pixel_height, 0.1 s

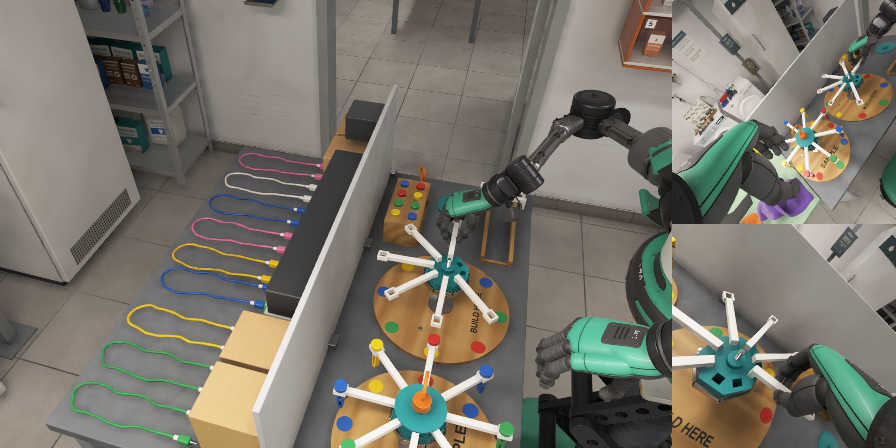R 267 877 887, -5 100 1, -97 -5 22, 6, tips 15 37 124, 23 59 125, 6 58 126, -10 43 56, -22 42 51. L 303 606 361, 0 100 0, 79 0 -61, 46, tips 15 -16 125, 21 -77 126, 4 -77 125, -12 -78 122, -28 -80 109. Base. Camera 1023, 0 68 73, 100 1 0

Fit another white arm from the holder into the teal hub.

R453239136499500500494t502522491i498489496m500488494r500500500l501500501 L581377417500500500501t500500500i500500500m500501500r500500500l500499500 B500500500
